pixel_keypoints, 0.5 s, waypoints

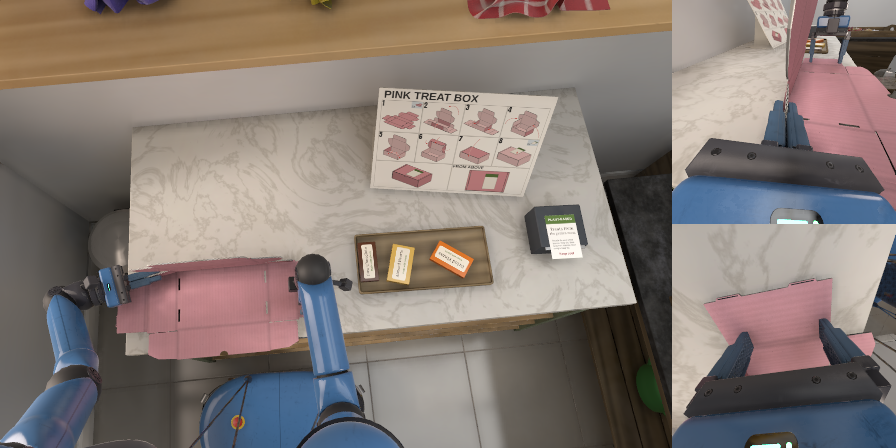R -81 173 1286, -14 32 94, 9 95 -31, 93. L -455 129 1265, 93 -26 26, 29 95 -9, 6. Base. Camera 1292, 0 -31 -95

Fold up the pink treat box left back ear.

R472585509466566509469634507 L269579498320583505320573499 B500500500
